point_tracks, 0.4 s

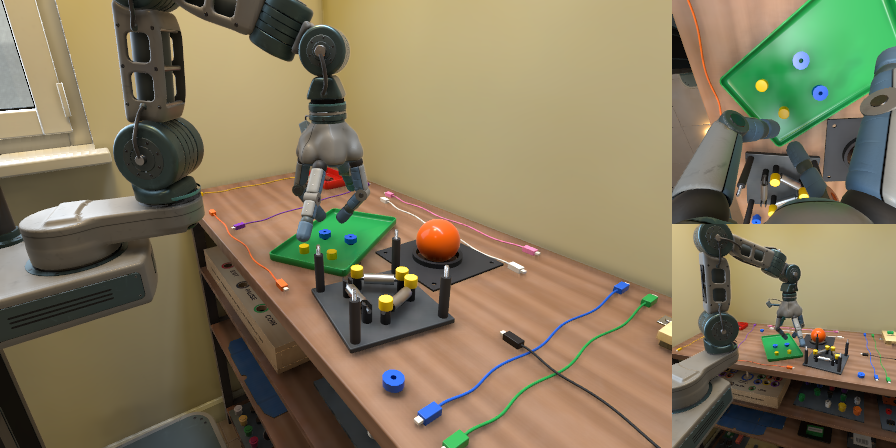R -8 -17 701, 3 92 38, 95 9 -31, 19, tips 0 -20 155, 123 0 139, 0 18 154, -123 0 139. Base. Camera 345, -3 -92 -38
0: (327.9, 144.4, 0.656)
1: (320.2, 212.2, 0.707)
2: (341.2, 214.1, 0.695)
3: (0.000, -0.020, 0.155)
4: (0.123, 0.000, 0.139)
5: (0.000, 0.018, 0.154)
6: (-0.123, 0.000, 0.139)
base: (0.000, 0.000, 0.000)

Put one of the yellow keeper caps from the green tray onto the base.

0: (327.4, 158.3, 0.670)
1: (317.3, 223.4, 0.724)
2: (343.2, 226.0, 0.709)
3: (0.000, -0.024, 0.157)
4: (0.124, 0.000, 0.138)
5: (0.000, 0.024, 0.157)
6: (-0.124, 0.000, 0.137)
